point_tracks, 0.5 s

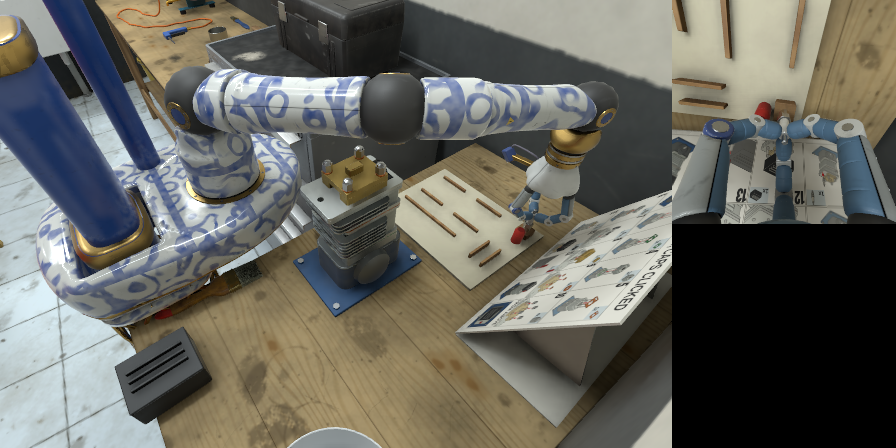R 406 -14 753, 5 67 74, 97 -19 11, 7, tips 0 -11 132, 11 6 133, -9 5 132. Base. Camera 622, -4 -68 -73
0: (554.3, 171.3, 0.665)
1: (525.4, 217.7, 0.752)
2: (537.3, 215.2, 0.755)
3: (0.000, -0.011, 0.132)
4: (0.011, 0.006, 0.133)
5: (-0.009, 0.005, 0.132)
base: (0.000, 0.000, 0.000)

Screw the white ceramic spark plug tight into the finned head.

0: (556.2, 167.7, 0.659)
1: (528.3, 214.6, 0.746)
2: (537.2, 212.7, 0.749)
3: (0.000, -0.007, 0.129)
4: (0.004, 0.002, 0.128)
5: (-0.004, 0.002, 0.127)
